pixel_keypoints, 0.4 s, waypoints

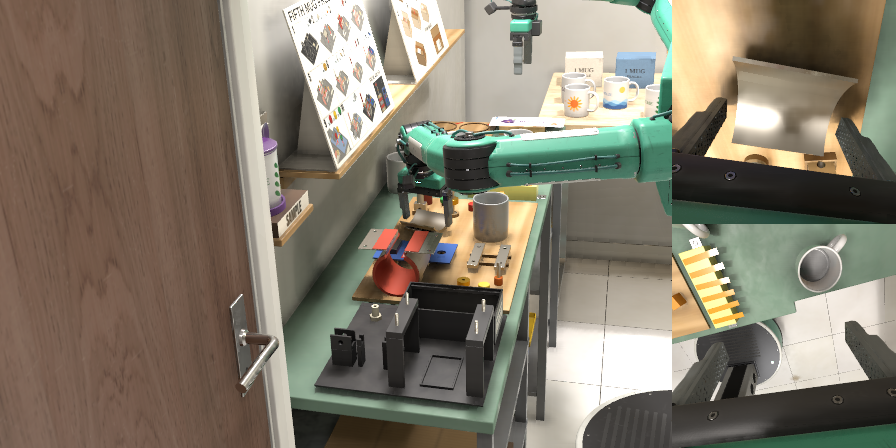R 489 -418 2267, 7 92 39, 38 -39 84, 110. L 217 -17 2063, 15 86 49, -83 -16 54, 103. Base. Camera 849, -7 -92 -39

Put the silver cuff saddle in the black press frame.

R685192500679270500689253500 L584427502567488502612500502 B500499500
